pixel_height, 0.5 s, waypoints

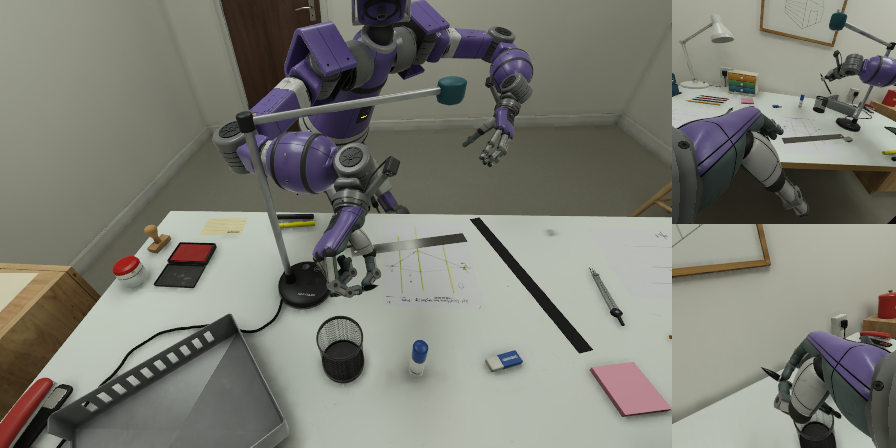R 8 389 279, 36 65 -67, -78 -19 -60, 0, tips 17 35 106, 19 54 108, 7 44 65, -10 42 58. L 359 462 805, -70 70 -17, -9 15 99, 96, tips 15 12 123, 21 -106 124, 4 -106 125, -13 -107 122. Camera 602, -6 66 75, 100 8 0

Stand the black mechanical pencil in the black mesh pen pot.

R352316219477517481501t501504498i501496498m500500500r500500500 L474149141
